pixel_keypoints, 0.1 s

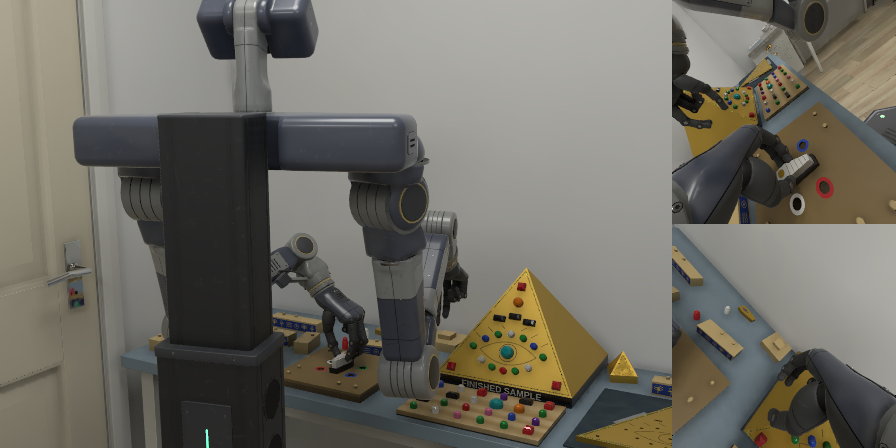R 215 189 1680, 1 98 18, 30 -18 94, 40, tips 15 19 125, 23 74 125, 7 74 125, -10 40 66, -21 39 59. L 16 272 1702, 4 99 16, -85 -5 53, 17, tips 15 -32 123, 23 -62 125, 6 -64 125, -10 -43 56, -22 -42 51. Base. Camera 1423, -2 -98 -18

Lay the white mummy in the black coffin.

R602550500599639502604629498t500500500i500500500m500500500l499500499 L504612501502694498511695503t501486496i499506498m499508497r500501500l501501500
